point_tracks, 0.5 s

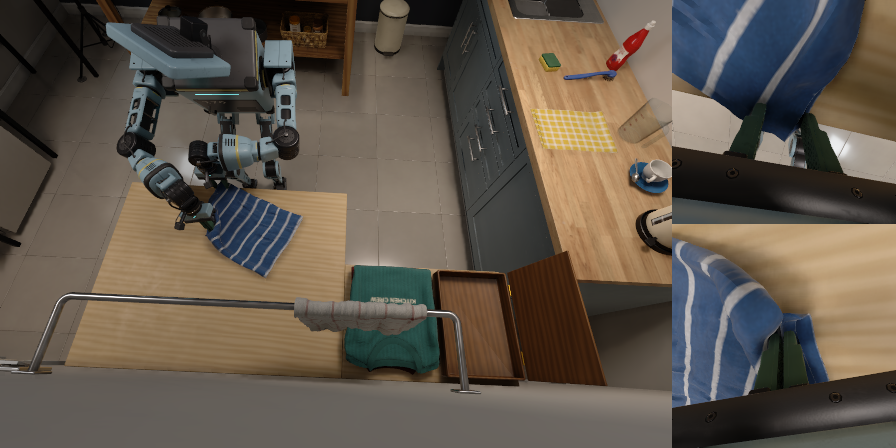R -477 19 1192, 22 59 78, -97 10 20, 2. L -477 -161 1283, 3 42 91, -100 -3 4, 38. Base. Camera 1131, 4 -42 -91
0: (193.1, 208.3, 1.099)
1: (213.6, 227.6, 1.190)
2: (208.4, 228.1, 1.194)
10: (208.3, 167.3, 1.174)
11: (212.9, 184.0, 1.284)
12: (226.8, 184.3, 1.282)
base: (0.000, 0.000, 0.000)

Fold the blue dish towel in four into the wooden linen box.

0: (192.6, 208.3, 1.100)
1: (213.4, 227.7, 1.190)
2: (208.8, 228.3, 1.194)
10: (203.7, 165.0, 1.169)
11: (210.6, 182.2, 1.282)
12: (225.7, 182.0, 1.273)
